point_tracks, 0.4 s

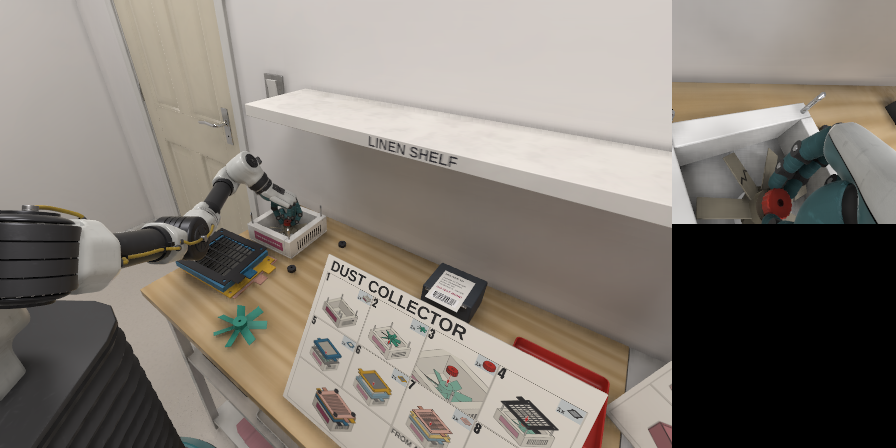R -158 -11 1079, 1 83 55, 100 -3 3, 20, tips 15 30 124, 24 64 125, 6 65 126, -10 40 65, -21 40 59. Base. Camera 647, -1 -83 -55
0: (282.4, 186.1, 1.013)
1: (279.8, 219.6, 1.078)
2: (292.1, 219.3, 1.079)
3: (0.015, 0.030, 0.124)
4: (0.024, 0.064, 0.125)
5: (0.006, 0.065, 0.126)
6: (-0.010, 0.040, 0.065)
7: (-0.021, 0.040, 0.059)
base: (0.000, 0.000, 0.000)

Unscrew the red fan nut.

0: (282.4, 186.3, 1.012)
1: (283.0, 221.0, 1.071)
2: (288.8, 218.4, 1.084)
3: (0.017, 0.053, 0.116)
4: (0.022, 0.053, 0.121)
5: (0.006, 0.053, 0.121)
6: (-0.010, 0.040, 0.061)
7: (-0.020, 0.040, 0.055)
